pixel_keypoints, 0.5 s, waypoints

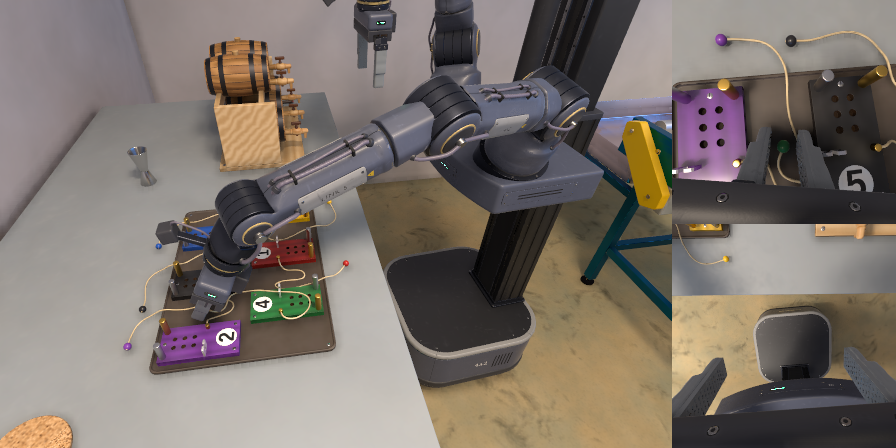R 72 -324 840, 1 77 64, -22 -62 75, 110. L -221 135 656, -46 67 58, 4 -64 77, 24. Camera 1391, -1 -77 -64

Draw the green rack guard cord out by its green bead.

R535177500542287500525257500 L388554501369613488365627515
